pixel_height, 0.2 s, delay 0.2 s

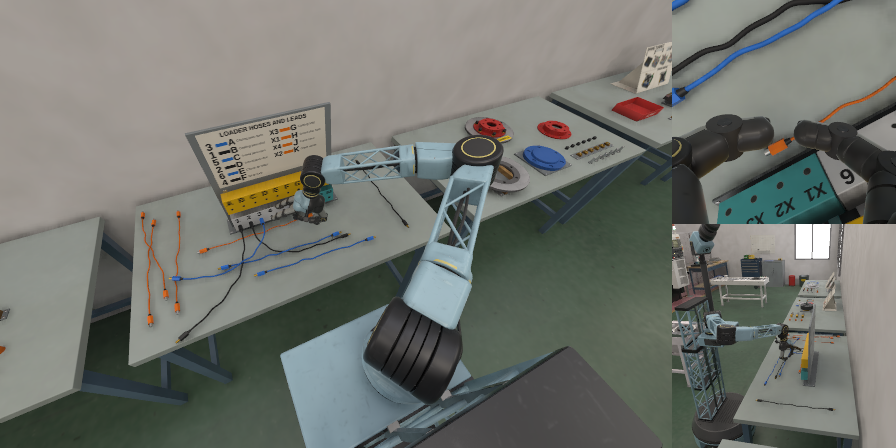R -122 813 665, -19 98 8, -97 -19 12, 15, tips 0 -20 157, 30 124 157, 0 18 160, -30 125 157. Base. Camera 915, 0 78 62, 100 0 0

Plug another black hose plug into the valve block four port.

R325217100495558486501t500500501i500500500m500501500r500500500 B500500500
